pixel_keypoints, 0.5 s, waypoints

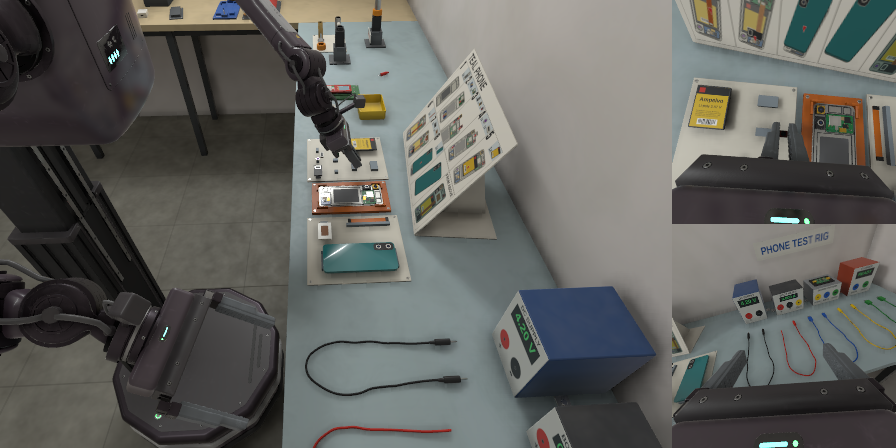R -102 172 468, 88 39 27, -15 77 -62, 110. L 53 -166 1028, 50 57 65, 6 73 -68, 11. Base. Camera 681, 0 -69 -73

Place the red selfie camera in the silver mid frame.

R315667500429639499398801499 L516392437540446444539437439
